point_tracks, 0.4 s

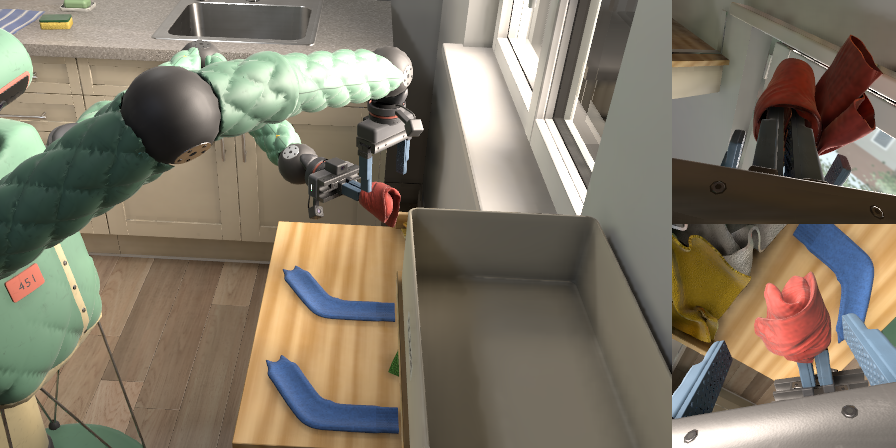R 93 -93 1334, 1 85 53, -71 38 -60, 91. L 67 -52 1357, 71 37 -60, 71 -32 63, 4. Camera 933, 3 -83 -56
0: (385.1, 117.0, 1.270)
1: (401.8, 165.3, 1.367)
2: (363.5, 184.9, 1.301)
10: (326.2, 176.5, 1.429)
11: (373.0, 194.7, 1.364)
12: (364.9, 198.3, 1.350)

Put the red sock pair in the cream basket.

0: (383.0, 139.7, 1.294)
1: (397.2, 186.9, 1.387)
2: (364.1, 204.5, 1.328)
10: (326.5, 176.6, 1.429)
11: (372.7, 195.2, 1.363)
12: (365.8, 198.2, 1.351)
